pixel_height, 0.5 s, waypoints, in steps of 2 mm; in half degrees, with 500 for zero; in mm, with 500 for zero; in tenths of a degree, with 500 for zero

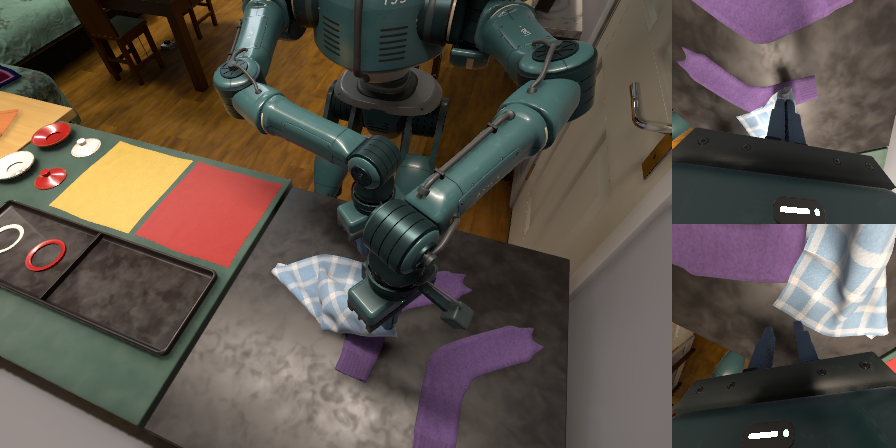R 36 579 393, 0 100 1, -88 0 -47, 28. L 50 522 220, 0 100 0, -81 0 -59, 2. Base. Camera 1414, -4 79 61, 100 5 0

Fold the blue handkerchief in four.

R376249413499509499500 L387317446500500500502 B500500500
